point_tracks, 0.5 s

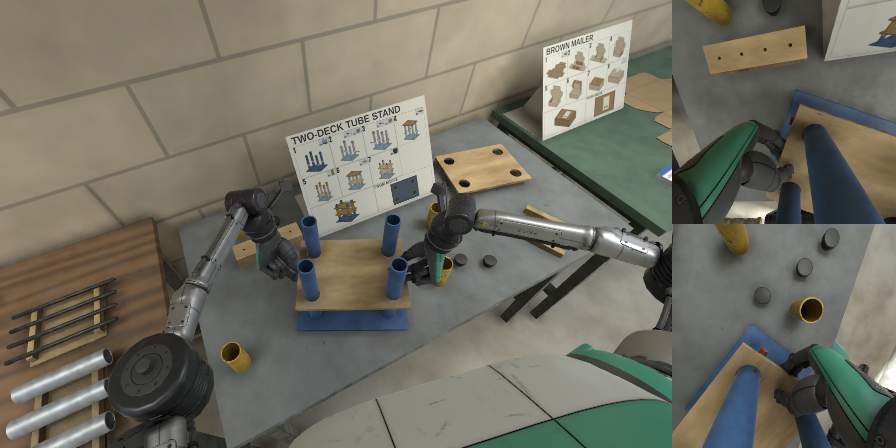R 139 106 739, -78 42 46, 63 52 58, 10, tips 15 39 124, 23 64 124, 7 64 125, -10 43 56, -22 42 51. L -77 117 741, 70 70 12, 45 -31 -83, 9, tips 15 -40 124, 24 -63 125, 7 -63 124, -10 -43 56, -22 -42 51. Base. Camera 770, -4 -61 -79
0: (443.5, 249.0, 0.683)
1: (391.6, 266.2, 0.730)
2: (398.3, 271.7, 0.748)
3: (0.015, 0.039, 0.124)
4: (0.023, 0.064, 0.124)
5: (0.007, 0.064, 0.125)
6: (-0.010, 0.043, 0.056)
7: (-0.022, 0.042, 0.051)
10: (263.9, 237.2, 0.727)
11: (303.9, 272.1, 0.729)
12: (299.4, 274.3, 0.753)
13: (0.015, -0.040, 0.124)
14: (0.024, -0.063, 0.125)
15: (0.007, -0.063, 0.124)
16: (-0.010, -0.043, 0.056)
17: (-0.022, -0.042, 0.051)
base: (0.000, 0.000, 0.000)

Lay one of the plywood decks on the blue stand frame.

0: (443.4, 249.5, 0.684)
1: (392.7, 267.6, 0.734)
2: (397.2, 271.4, 0.746)
3: (0.016, 0.048, 0.121)
4: (0.023, 0.062, 0.124)
5: (0.006, 0.056, 0.122)
6: (-0.011, 0.043, 0.055)
7: (-0.021, 0.041, 0.051)
10: (264.0, 237.6, 0.728)
11: (303.1, 272.8, 0.734)
12: (299.9, 274.4, 0.751)
13: (0.016, -0.045, 0.122)
14: (0.024, -0.061, 0.125)
15: (0.006, -0.058, 0.122)
